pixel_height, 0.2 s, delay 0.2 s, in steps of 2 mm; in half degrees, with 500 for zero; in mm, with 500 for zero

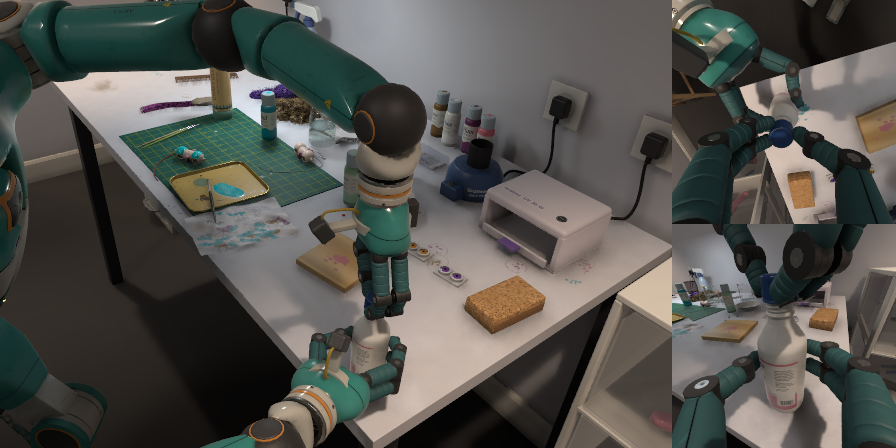R 65 557 536, 47 21 86, 88 0 -48, 41, tips 0 -30 145, 12 28 146, -12 29 147. L 65 480 540, 1 100 0, -31 1 95, 19, tips 0 17 145, 12 -18 146, -12 -19 146. Camera 1373, 2 57 82, 100 -4 0

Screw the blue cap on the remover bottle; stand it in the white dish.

R370343408500500500485t500510498i500494499m500492498 L373300443500500500485t500493497i500505499m500508497
